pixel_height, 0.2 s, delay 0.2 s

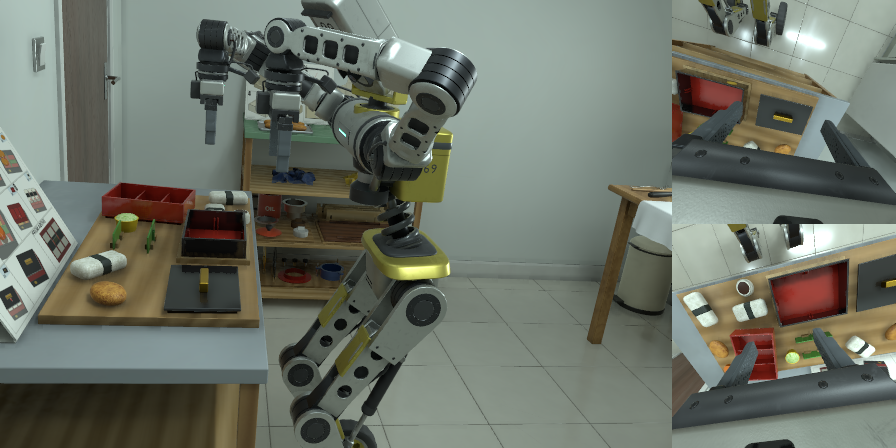R -246 288 1396, 0 100 0, 16 0 -99, 78. L -78 264 1141, 0 100 0, 20 0 -98, 110. Base. Camera 537, 3 32 95, 100 -10 0

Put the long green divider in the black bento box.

R201142219503545502499 L277156273 B500500500
